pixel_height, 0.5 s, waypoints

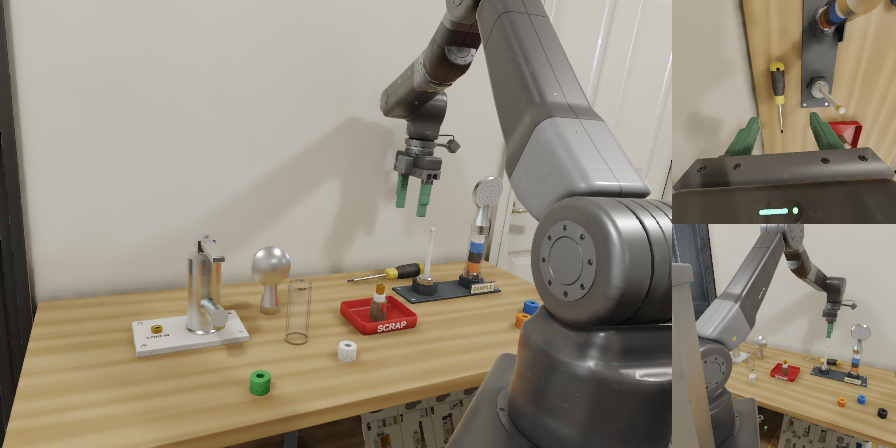R 189 238 1064, -3 100 -1, 47 0 -88, 68. Base. Camera 415, 2 26 96, 100 -8 0

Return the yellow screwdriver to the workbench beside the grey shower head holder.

R400198218500480499542 B500500500
